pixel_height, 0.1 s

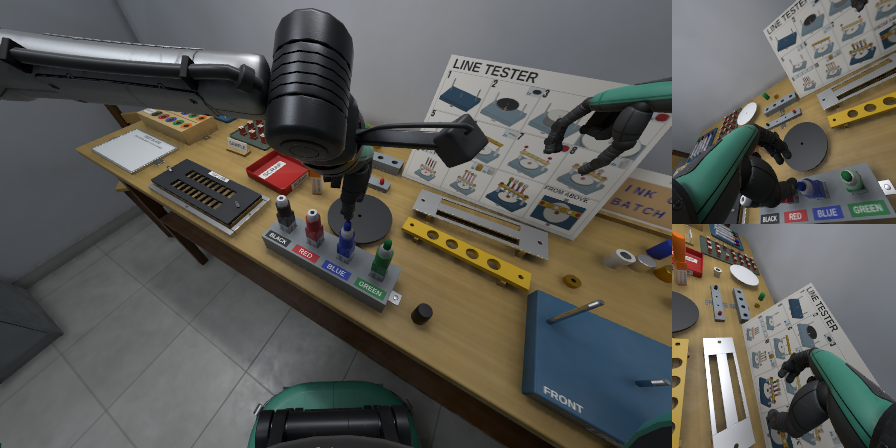R 405 225 332, 0 100 0, -23 0 97, 47, tips 15 16 124, 24 77 125, 6 78 125, -10 40 66, -22 39 60. L 27 255 247, 0 100 0, -27 0 -96, 27, tips 15 -26 124, 23 -68 125, 6 -68 125, -10 -40 66, -21 -39 59. Base. Camera 427, 0 78 63, 100 -1 0

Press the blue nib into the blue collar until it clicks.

R570155201500500500501t500500500i500500500m500499500r500500500l500500500 L351203170500500500501t500499500i500500500m500500500r500500500l500500500 B500500500
